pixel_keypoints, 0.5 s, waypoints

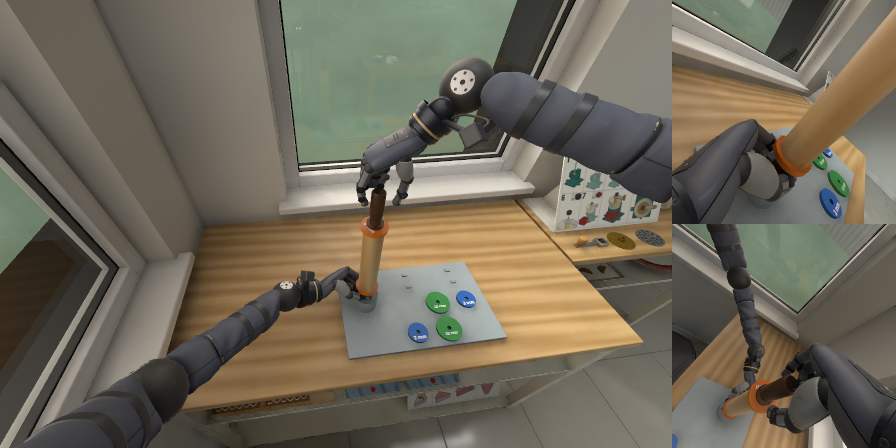R 84 -45 520, 0 72 70, -100 2 -2, 28, tips 15 17 124, 15 76 125, 6 43 74, -10 40 66, -21 39 60. L 88 182 742, 90 43 2, -30 67 -67, 5, tips 16 -32 124, 15 -61 125, 7 -45 64, -10 -43 57, -22 -41 51. Base. Camera 726, 0 -71 -70

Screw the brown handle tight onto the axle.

R552375497548450530538475466t500499500i500499500m500500500r500500500l500500499 L491572500530604504531595496t500487496i502514495m500500500r500501500l500500501 B500500500
